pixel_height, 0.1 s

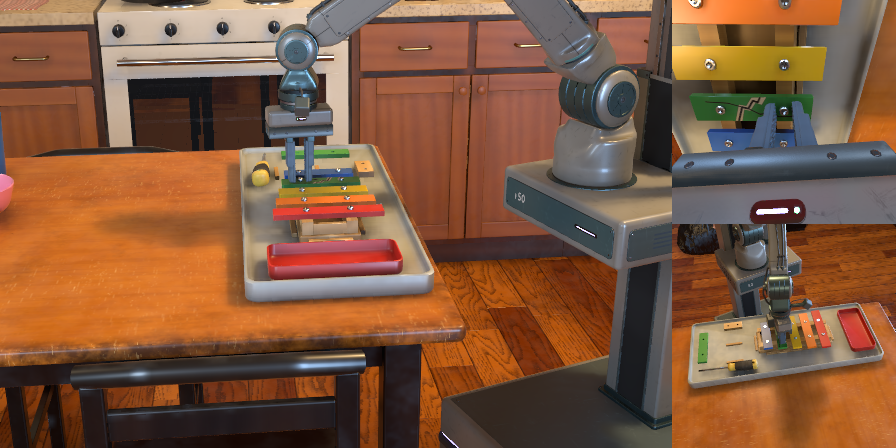R -67 549 1671, 0 100 0, -98 0 -19, 18. Camera 630, 0 36 93, 100 1 0

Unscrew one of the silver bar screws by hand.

R299173080500562500500
